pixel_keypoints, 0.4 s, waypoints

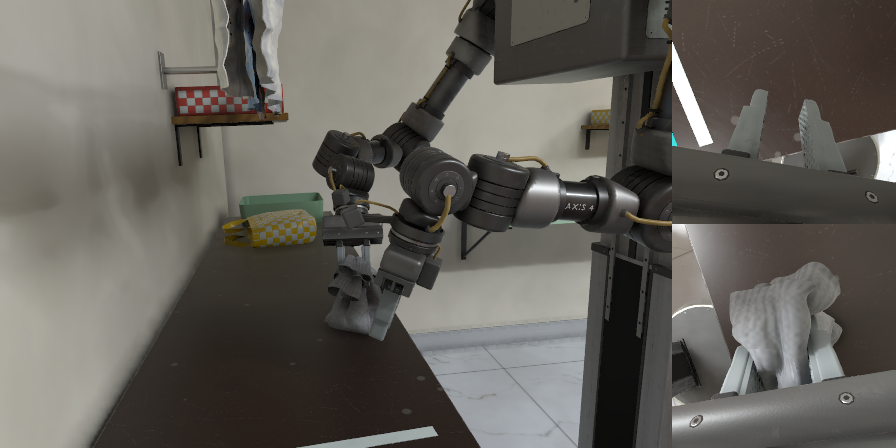R 33 103 852, 3 95 -31, -100 4 2, 31. L 62 136 642, -28 91 30, 30 -21 93, 28. Base. Camera 1162, -4 -98 -20

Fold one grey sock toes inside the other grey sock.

R516481506528573506505574507 L573529500 B500500500
